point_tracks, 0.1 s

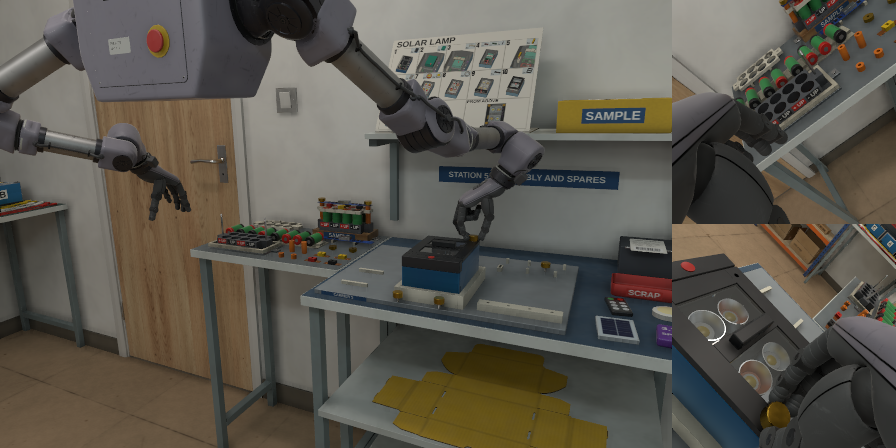R 335 26 1229, 4 97 25, -97 -2 25, 18, tips 15 31 125, 22 65 126, 5 63 125, -11 40 66, -27 37 59. L -448 -33 1362, 3 97 24, -48 22 -85, 96, tips 15 12 123, 26 -105 124, 5 -106 125, -16 -106 122, -40 -102 103. Base. Camera 451, -3 -97 -23
0: (474.8, 184.7, 1.199)
1: (481.4, 233.8, 1.224)
2: (465.3, 233.3, 1.233)
3: (0.015, 0.031, 0.125)
4: (0.022, 0.065, 0.126)
5: (0.005, 0.063, 0.125)
6: (-0.011, 0.040, 0.066)
7: (-0.027, 0.037, 0.059)
10: (163.6, 166.2, 1.334)
11: (151.5, 215.2, 1.313)
12: (184.3, 206.6, 1.411)
13: (0.015, 0.012, 0.123)
14: (0.026, -0.105, 0.124)
15: (0.005, -0.106, 0.125)
16: (-0.016, -0.106, 0.122)
17: (-0.040, -0.102, 0.103)
base: (0.000, 0.000, 0.000)

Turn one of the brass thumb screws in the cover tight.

0: (474.5, 183.8, 1.199)
1: (480.0, 233.0, 1.224)
2: (466.1, 232.7, 1.231)
3: (0.015, 0.032, 0.124)
5: (0.005, 0.058, 0.125)
6: (-0.012, 0.040, 0.066)
7: (-0.027, 0.038, 0.059)
10: (163.7, 166.3, 1.334)
11: (151.7, 215.3, 1.312)
12: (184.4, 206.7, 1.411)
